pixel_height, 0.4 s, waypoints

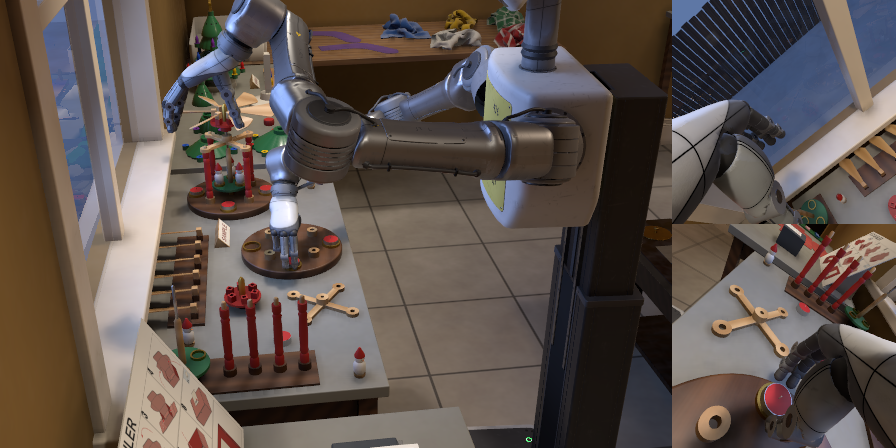R -123 968 1672, 1 100 0, -5 0 -100, 41, tips 14 21 134, 26 78 136, 6 78 135, -12 47 60. L -251 526 1422, 0 100 0, 100 0 3, 104, tips 9 10 133, 25 -112 135, 6 -113 135, -11 -113 131. Base. Camera 1015, -1 47 89, 100 2 0

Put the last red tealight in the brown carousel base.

R290254070500500500506t499497499i500503500m500503500r500497510 L206121489500500500500
